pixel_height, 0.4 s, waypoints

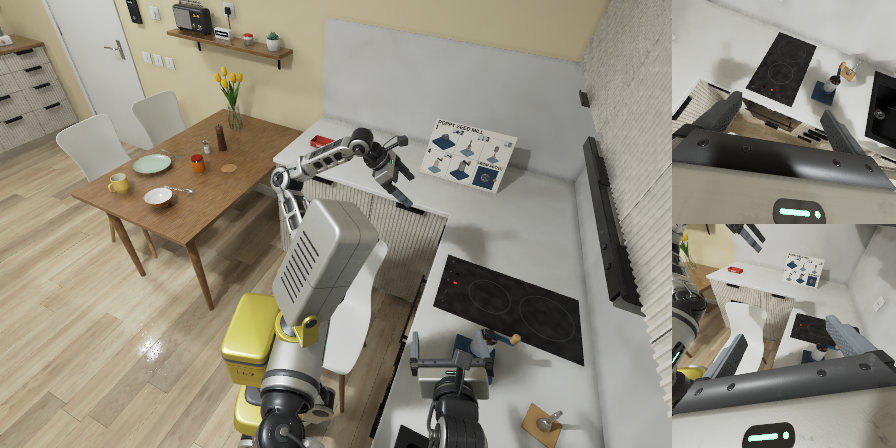R 258 609 342, 22 27 94, 94 -33 -12, 110. L 253 591 812, 75 65 -9, -19 9 -98, 110. Base. Camera 1058, 4 68 74, 100 -6 0

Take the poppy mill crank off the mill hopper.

R461337405500524512500 L407210392498505502500 B500500500
